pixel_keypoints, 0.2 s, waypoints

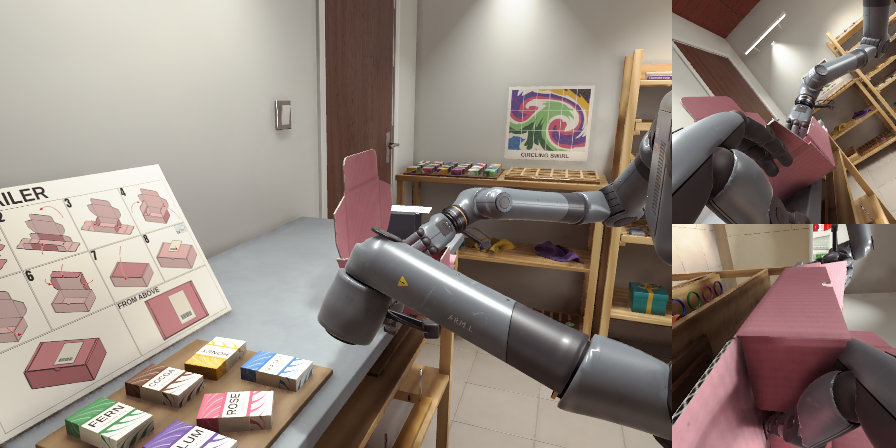R 152 90 1134, -74 60 32, -34 7 -94, 0, tips 17 36 124, 24 51 124, 6 51 123, -13 52 120. L 94 133 808, 19 60 78, -20 80 -57, 48, tips 17 -14 124, 26 -79 125, 6 -79 125, -15 -79 121. Base. Camera 1240, -1 -97 -24

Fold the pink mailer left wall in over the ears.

R610516504568563506566566501t506522492i499485493m500492495r500499499 L541513570546603561553549562t500499500i500500500m500500500r500500500 B500500500
